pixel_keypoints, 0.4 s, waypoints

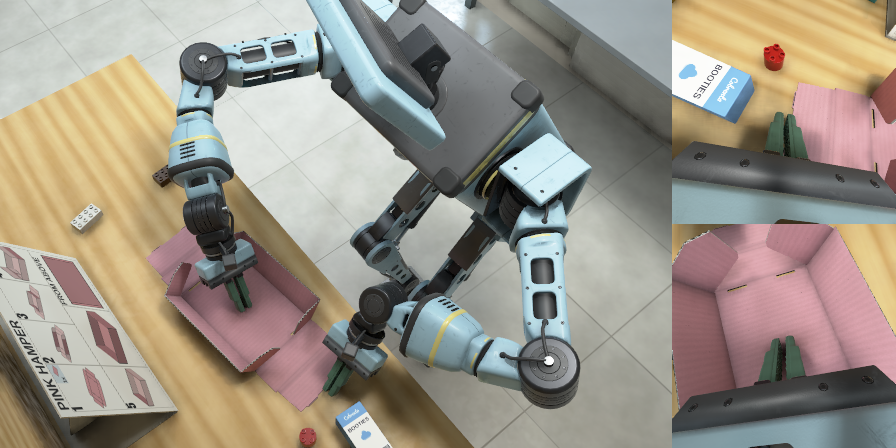R -190 163 1464, 29 87 40, -78 46 -42, 7. L -8 313 1374, -45 82 36, -73 -57 38, 4. Base. Camera 2146, 0 -53 -85

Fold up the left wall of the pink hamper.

R387550508415617510401630508 L521661488485724491497739489 B499501500
